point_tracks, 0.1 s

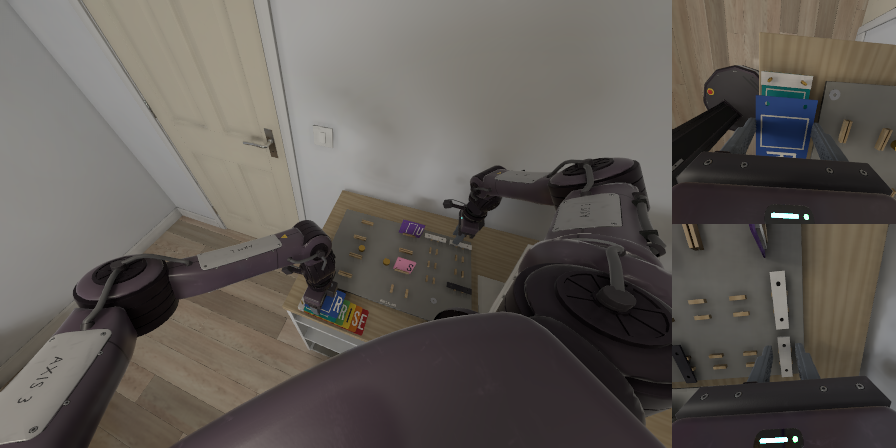R 456 49 847, 0 62 78, 35 -74 58, 32. L -41 223 681, 1 62 78, 36 -73 58, 78. Base. Head -26 52. Camera 753, 0 -62 -79
0: (470.5, 215.5, 0.753)
1: (455.4, 241.5, 0.832)
2: (455.8, 230.8, 0.862)
10: (318.9, 279.8, 0.587)
11: (327.6, 282.1, 0.710)
12: (314.7, 312.0, 0.653)
base: (0.000, 0.000, 0.000)
head: (-0.450, 0.899)

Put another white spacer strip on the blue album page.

0: (470.0, 216.1, 0.755)
1: (454.9, 241.8, 0.834)
2: (455.4, 231.2, 0.864)
10: (317.9, 279.8, 0.589)
11: (325.8, 283.5, 0.709)
12: (314.2, 310.3, 0.658)
